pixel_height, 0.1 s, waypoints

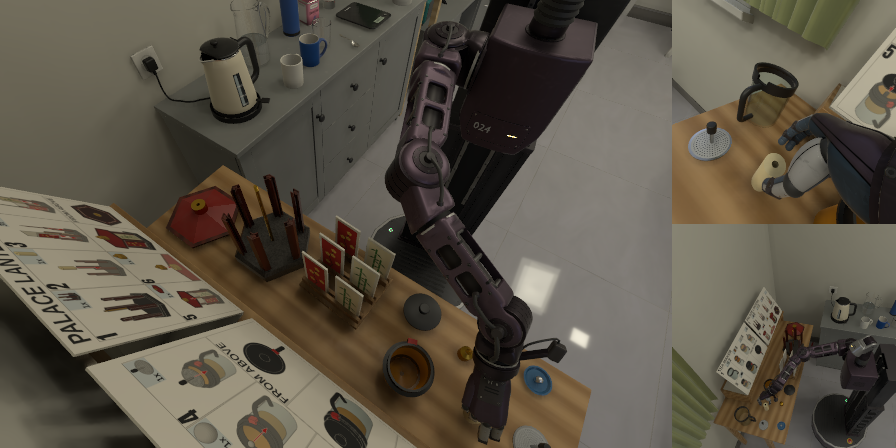R 270 640 23, 24 97 -9, -37 1 -93, 46, tips 13 10 105, 20 68 105, 5 69 105, -8 34 56, -18 33 50. Base. Camera 732, 1 84 54, 100 -1 0

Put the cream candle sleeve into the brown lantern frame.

R484411076499500501489t500509499i500495500m500495499r500500498l500501499 B500500500
